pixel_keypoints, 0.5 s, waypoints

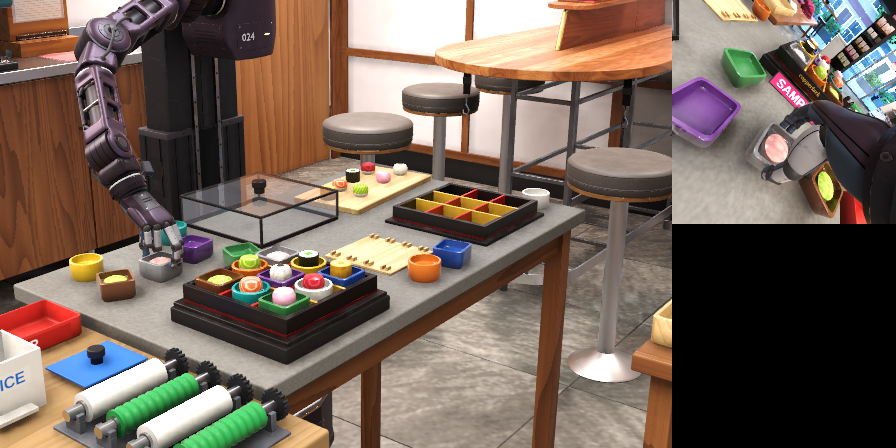R -307 57 1620, 1 95 32, 81 18 -55, 58, tips 12 4 105, 20 74 105, 5 75 106, -8 34 56, -18 33 50. Base. Camera 607, -1 -95 -32

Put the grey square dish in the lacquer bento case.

R320447499314540496337549503t501514500i500492500m500491499r500500497l501500498 B500500500
